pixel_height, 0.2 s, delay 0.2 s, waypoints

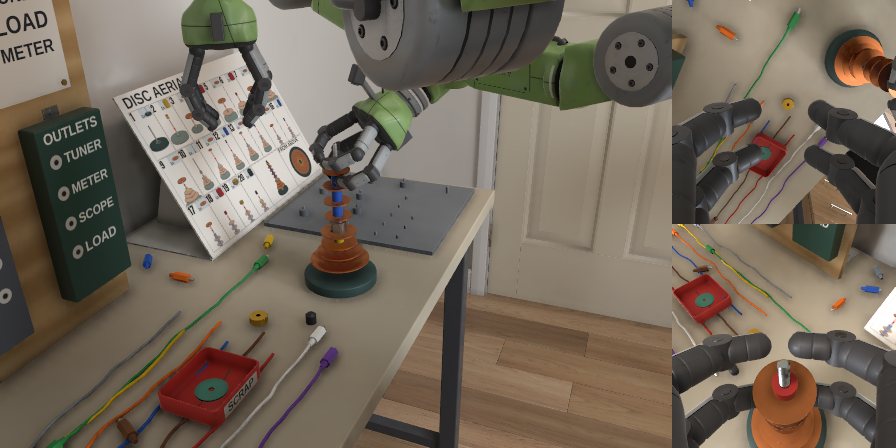R -31 338 859, -76 56 -33, -40 0 92, 10, tips 18 -15 131, 18 11 130, -18 16 130, -18 -16 130. L -150 240 834, 0 100 0, 99 0 11, 31, tips 18 24 147, 18 -23 146, -18 -24 147, -18 23 146. Base. Camera 520, -2 44 90, 100 4 0

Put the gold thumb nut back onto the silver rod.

R323172181500500500523t500491500i500513500m500508501r500493500 L229114279500499500501t500500500i500500500m500500499r500500500 B500500500
